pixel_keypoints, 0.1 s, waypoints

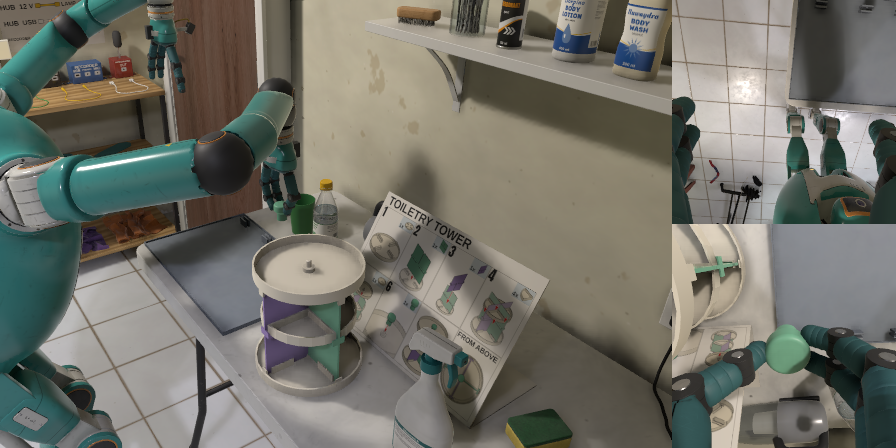R -113 -39 1257, 0 87 49, -60 -40 70, 23, tips 0 -19 144, 12 20 146, -12 21 147. L -416 -358 1484, -3 88 48, 61 39 -69, 126, tips 0 75 145, 12 -74 147, -12 -74 147. Base. Camera 1571, 2 -88 -48

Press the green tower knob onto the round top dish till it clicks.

R455396423462486428453478421t500532483i500474489m500472487 L327209500345294500321274500 B500500500
